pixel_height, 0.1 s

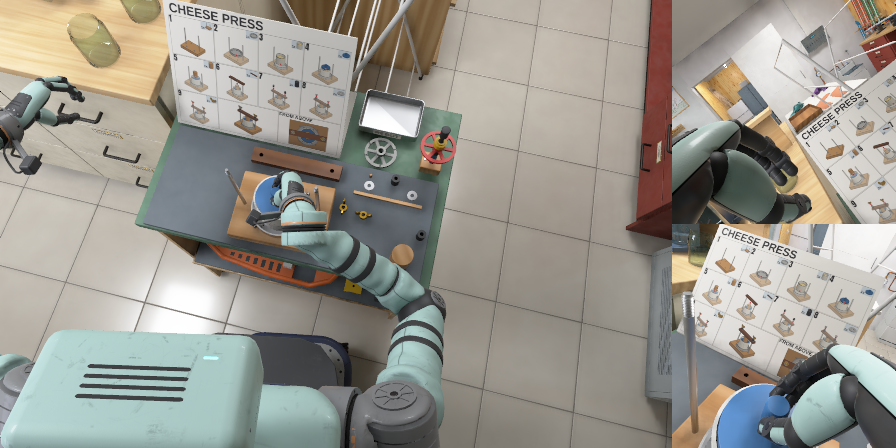R -124 905 342, -47 87 13, 24 -2 97, 16, tips 13 25 104, 18 53 105, 3 53 105. L -457 727 435, 30 89 35, -21 42 -88, 19, tips 13 -23 105, 18 -55 106, 3 -55 105. Base. Camera 1069, 0 96 29, 100 0 0

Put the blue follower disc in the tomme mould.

R276194150500500500485t501511497i500493498m500496499 Lt500500500m500501501 B500500500
